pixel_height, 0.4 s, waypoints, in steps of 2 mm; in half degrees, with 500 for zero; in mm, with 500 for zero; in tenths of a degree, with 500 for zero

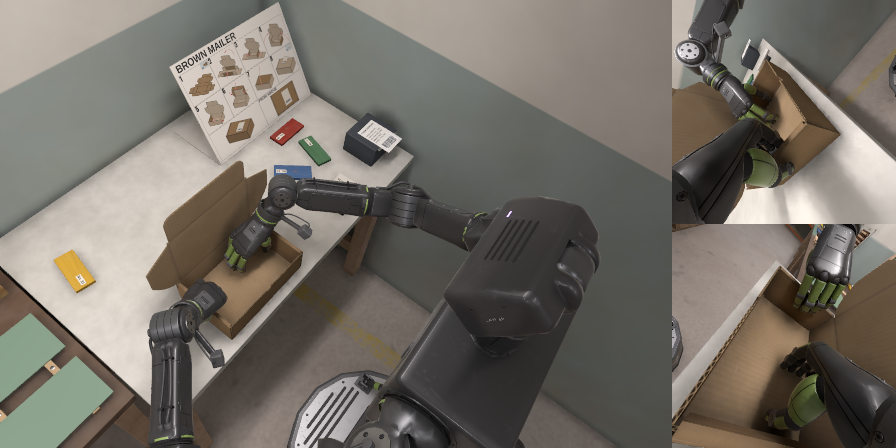R -76 1063 580, 0 100 9, -71 6 -70, 64, tips 15 7 124, 21 84 126, 4 88 125, -13 87 122, -27 88 109. L -169 1031 422, -27 94 19, -60 -1 -80, 5, tips 15 -40 124, 21 -59 125, 4 -60 125, -12 -59 121, -27 -59 109. Base. Camera 1883, 11 83 55, 99 -13 0

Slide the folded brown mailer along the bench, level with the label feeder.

R252258408502500499501t500500500i499503500m500500500r500500500l499501499 L204309426500499500495t502480492i499510496m500504498r501504499l500501499 B500500500
